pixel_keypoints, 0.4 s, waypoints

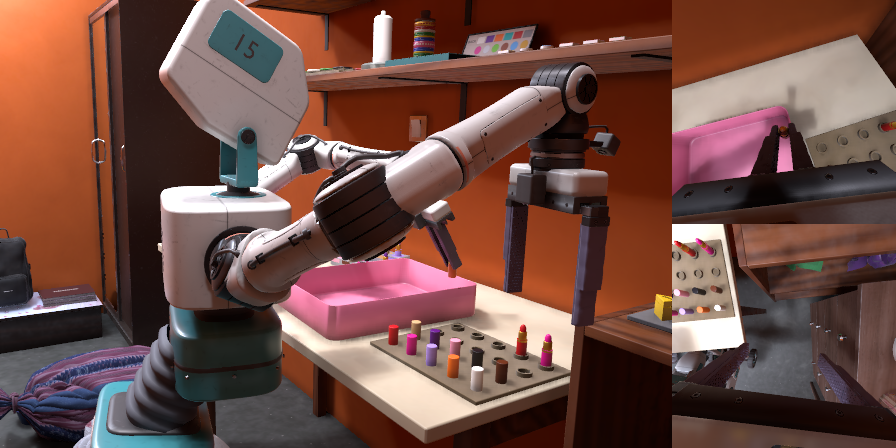R 266 94 749, -2 98 17, 30 17 -94, 128. L 275 89 1390, 45 83 33, 37 16 -91, 18. Base. Camera 463, 2 -98 -17

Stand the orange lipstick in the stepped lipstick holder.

R714469500673585500747636500 L570471591590529599586527586 B500500500
